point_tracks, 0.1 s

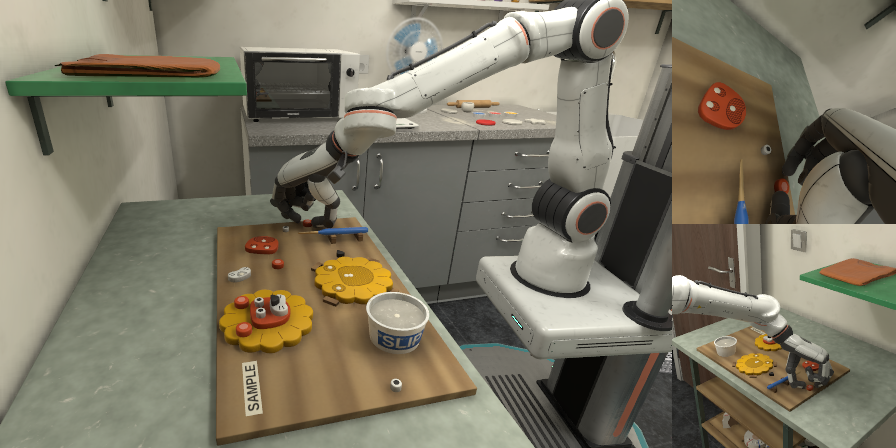R -60 -1 879, 5 77 63, -91 -22 34, 11, tips 25 43 155, 25 90 157, 9 62 105, -14 57 94, -30 55 85. Base. Camera 391, 4 -90 -43
0: (301.0, 175.0, 0.803)
1: (313.2, 224.2, 0.874)
2: (300.2, 221.0, 0.885)
3: (0.025, 0.043, 0.155)
4: (0.025, 0.090, 0.157)
5: (0.009, 0.062, 0.105)
6: (-0.014, 0.057, 0.094)
7: (-0.030, 0.055, 0.085)
base: (0.000, 0.000, 0.000)

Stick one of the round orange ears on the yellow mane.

0: (301.0, 175.0, 0.803)
1: (311.6, 223.8, 0.875)
2: (301.9, 221.4, 0.883)
3: (0.025, 0.050, 0.155)
4: (0.025, 0.085, 0.157)
5: (0.009, 0.062, 0.106)
6: (-0.014, 0.058, 0.093)
7: (-0.030, 0.056, 0.084)
